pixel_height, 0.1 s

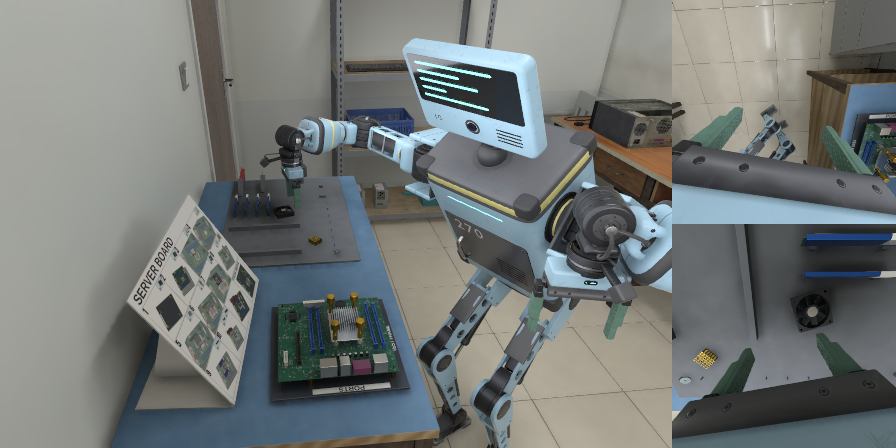R -145 665 1394, 0 100 0, -32 0 95, 86. L 387 526 601, 1 100 0, -99 1 17, 110. Base. Camera 751, 0 48 88, 100 1 0

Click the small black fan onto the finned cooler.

R286198069500494500500 L570325225 B500500500
